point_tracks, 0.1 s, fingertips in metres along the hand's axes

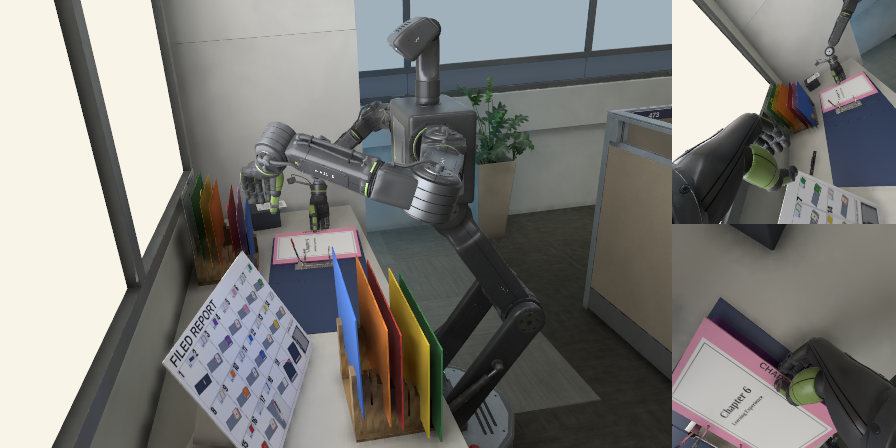R -76 25 1906, 5 83 -56, -5 56 82, 0, tips 16 41 124, 22 55 126, 4 54 125, -13 54 121, -27 56 110. L -146 -48 1148, -4 81 58, 42 54 -73, 29, tips 15 -25 124, 21 -69 125, 4 -69 125, -12 -70 122, -27 -72 109. Base. Camera 775, -7 -92 -38
0: (313.4, 203.6, 1.973)
1: (314.3, 228.4, 1.897)
2: (314.2, 231.4, 1.914)
3 thumb: (0.016, 0.041, 0.124)
4 index: (0.022, 0.055, 0.126)
5 middle: (0.004, 0.054, 0.125)
6 ring: (-0.013, 0.054, 0.121)
7 little: (-0.027, 0.056, 0.110)
10: (267.0, 153.1, 1.078)
11: (272.7, 207.3, 1.130)
12: (265.5, 195.9, 1.166)
13 thumb: (0.015, -0.025, 0.124)
14 index: (0.021, -0.069, 0.125)
15 middle: (0.004, -0.069, 0.125)
16 ring: (-0.012, -0.070, 0.122)
17 little: (-0.027, -0.072, 0.109)
base: (0.000, 0.000, 0.000)

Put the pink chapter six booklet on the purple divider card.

0: (313.3, 203.4, 1.973)
1: (314.3, 228.1, 1.896)
2: (314.2, 231.6, 1.916)
3 thumb: (0.016, 0.037, 0.123)
4 index: (0.022, 0.059, 0.126)
5 middle: (0.004, 0.058, 0.125)
6 ring: (-0.013, 0.058, 0.121)
7 little: (-0.027, 0.058, 0.110)
10: (267.0, 153.2, 1.078)
11: (272.7, 207.2, 1.130)
12: (265.5, 196.0, 1.165)
14 index: (0.021, -0.068, 0.126)
17 little: (-0.027, -0.071, 0.109)
